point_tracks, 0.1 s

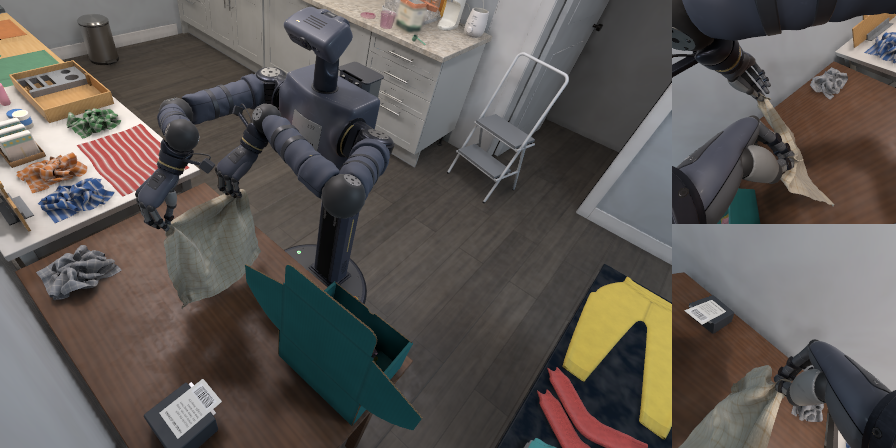R -415 0 978, -7 72 69, -59 52 -61, 0, tips 14 44 124, 21 53 126, 6 51 125, -12 47 122, -28 49 110. L -285 -96 1093, -14 67 73, 72 -44 54, 0, tips 16 -41 124, 22 -52 126, 8 -51 125, -13 -47 122, -27 -49 109. Base. Camera 1057, 11 -70 -71
0: (153.5, 184.2, 0.895)
1: (168.6, 220.8, 0.984)
2: (161.7, 225.1, 0.972)
3: (0.014, 0.044, 0.124)
4: (0.021, 0.053, 0.126)
5: (0.006, 0.051, 0.125)
6: (-0.012, 0.047, 0.122)
7: (-0.028, 0.049, 0.110)
10: (228.1, 153.0, 1.005)
11: (233.7, 186.4, 1.098)
12: (227.3, 189.3, 1.087)
13: (0.016, -0.041, 0.124)
14: (0.022, -0.052, 0.126)
15: (0.008, -0.051, 0.125)
16: (-0.013, -0.047, 0.122)
17: (-0.027, -0.049, 0.109)
base: (0.000, 0.000, 0.000)

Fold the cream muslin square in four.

0: (150.1, 186.8, 0.920)
1: (165.3, 222.3, 1.009)
2: (158.4, 226.5, 0.996)
3: (0.021, 0.083, 0.099)
4: (0.019, 0.028, 0.113)
5: (0.005, 0.039, 0.119)
7: (-0.028, 0.050, 0.109)
10: (223.5, 156.0, 1.029)
11: (229.3, 188.4, 1.123)
12: (223.1, 191.3, 1.112)
13: (0.022, -0.081, 0.100)
14: (0.018, -0.028, 0.114)
15: (0.005, -0.039, 0.119)
